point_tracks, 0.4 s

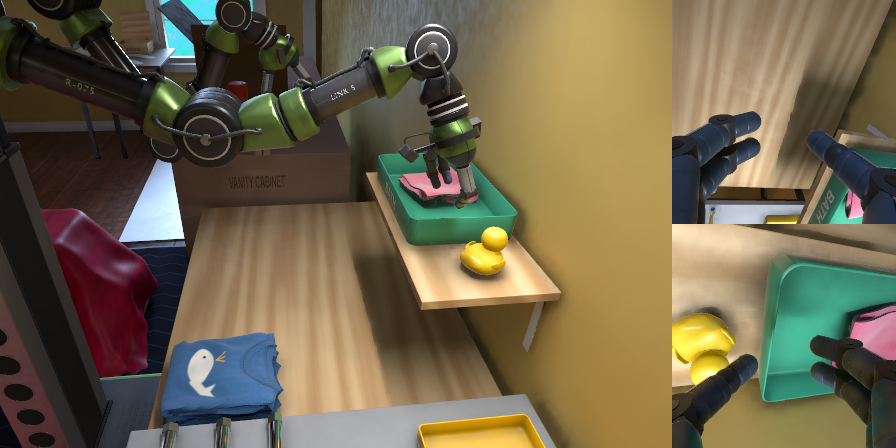R 199 -60 795, 16 63 76, -36 -68 64, 41, tips 0 -29 145, 12 28 146, -12 28 146. L -108 -285 1089, 18 83 53, 94 -31 16, 36, tips 0 27 146, 12 -26 147, -12 -26 147. Base. Camera 776, 2 -86 -51
0: (451.6, 134.8, 0.704)
1: (459.0, 199.7, 0.776)
2: (440.8, 177.8, 0.815)
3: (0.000, -0.029, 0.145)
4: (0.012, 0.028, 0.146)
5: (-0.012, 0.028, 0.146)
10: (277.2, 51.1, 1.026)
11: (300.8, 99.9, 1.094)
12: (278.4, 106.1, 1.085)
13: (0.000, 0.027, 0.146)
14: (0.012, -0.026, 0.147)
15: (-0.012, -0.026, 0.147)
base: (0.000, 0.000, 0.000)

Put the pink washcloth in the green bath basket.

0: (451.9, 135.3, 0.703)
1: (459.3, 200.4, 0.774)
2: (441.0, 178.4, 0.813)
3: (0.000, -0.030, 0.145)
10: (277.2, 51.1, 1.025)
11: (300.9, 100.0, 1.092)
12: (278.4, 106.2, 1.083)
base: (0.000, 0.075, 0.000)
